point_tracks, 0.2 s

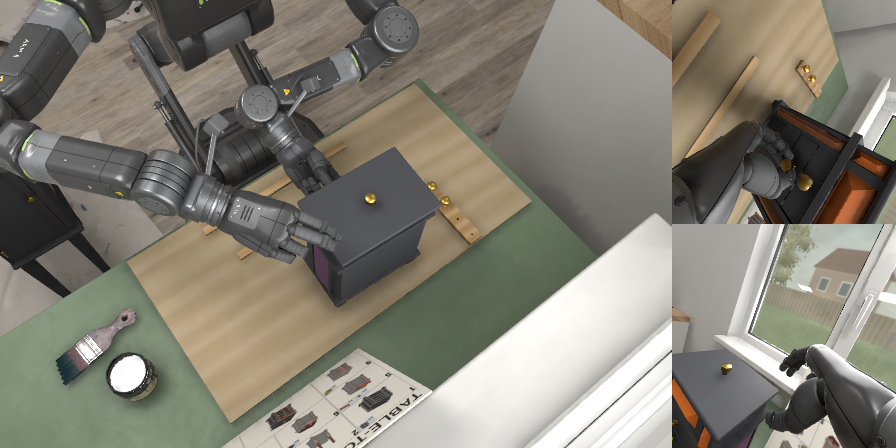R -34 15 877, 60 33 73, 71 20 -67, 60, tips 15 9 125, 24 84 125, 7 84 126, -10 40 66, -22 39 59. L 9 -47 1075, 52 74 -42, -37 -25 -89, 11, tips 16 -33 124, 23 -59 125, 6 -59 124, -10 -42 56, -22 -42 51. Base. Camera 1887, 1 -43 -90
0: (254.8, 204.9, 0.789)
1: (293.7, 228.1, 0.904)
2: (331.2, 239.4, 0.850)
3: (0.015, 0.009, 0.125)
4: (0.024, 0.084, 0.125)
5: (0.007, 0.084, 0.126)
6: (-0.010, 0.040, 0.066)
7: (-0.022, 0.039, 0.059)
10: (306.5, 150.9, 1.126)
11: (336.7, 194.4, 1.061)
12: (342.9, 199.4, 1.089)
13: (0.016, -0.033, 0.124)
14: (0.023, -0.059, 0.125)
15: (0.006, -0.059, 0.124)
16: (-0.010, -0.042, 0.056)
17: (-0.022, -0.042, 0.051)
base: (0.000, 0.000, 0.000)

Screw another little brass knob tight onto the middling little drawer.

0: (255.0, 204.9, 0.789)
1: (293.7, 228.1, 0.904)
2: (331.4, 239.5, 0.850)
3: (0.014, 0.009, 0.125)
4: (0.024, 0.085, 0.125)
7: (-0.021, 0.039, 0.059)
10: (307.7, 149.8, 1.123)
11: (336.4, 197.0, 1.066)
12: (343.3, 197.6, 1.082)
13: (0.016, -0.049, 0.119)
14: (0.022, -0.052, 0.122)
15: (0.006, -0.053, 0.122)
16: (-0.011, -0.042, 0.057)
